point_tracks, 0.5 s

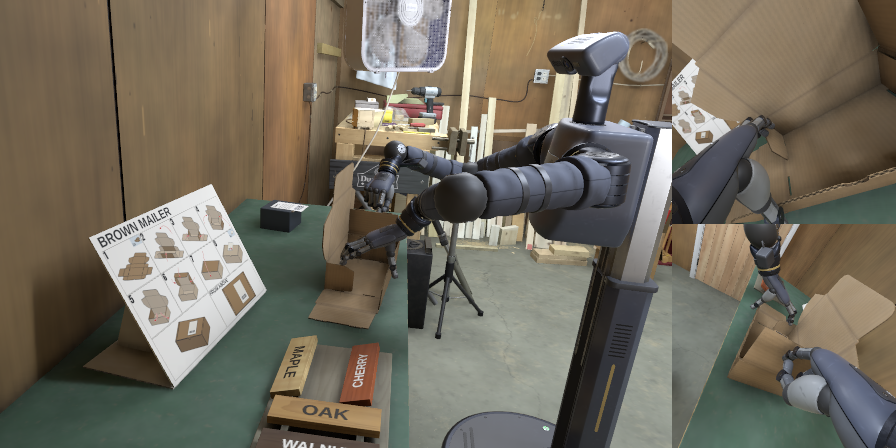R 136 -24 1544, -10 98 18, -45 12 -89, 0, tips 33 78 94, 29 110 121, 5 40 64, -10 38 59, -22 37 55. L 98 115 1308, -14 94 32, 99 15 -1, 96, tips -11 6 119, 21 -129 107, 3 -126 109, -12 -131 105, -30 -124 84. Base. Camera 579, 6 -95 -31
0: (384.0, 176.1, 1.522)
1: (380.7, 214.9, 1.553)
2: (378.3, 215.6, 1.535)
3: (0.033, 0.078, 0.094)
4: (0.029, 0.110, 0.121)
5: (0.005, 0.040, 0.064)
6: (-0.010, 0.038, 0.059)
7: (-0.022, 0.037, 0.055)
10: (380.7, 224.1, 1.269)
11: (395.2, 270.9, 1.307)
12: (350.8, 264.2, 1.308)
13: (-0.011, 0.006, 0.119)
14: (0.021, -0.129, 0.107)
15: (0.003, -0.126, 0.109)
16: (-0.012, -0.131, 0.105)
17: (-0.030, -0.124, 0.084)
base: (0.000, 0.000, 0.000)

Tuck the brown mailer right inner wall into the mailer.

0: (383.1, 176.7, 1.522)
1: (379.9, 215.5, 1.552)
2: (377.4, 216.2, 1.535)
4: (0.028, 0.113, 0.120)
10: (378.1, 227.2, 1.270)
11: (394.9, 273.2, 1.307)
12: (350.3, 268.3, 1.310)
13: (-0.010, 0.007, 0.119)
15: (0.002, -0.122, 0.113)
17: (-0.030, -0.125, 0.084)
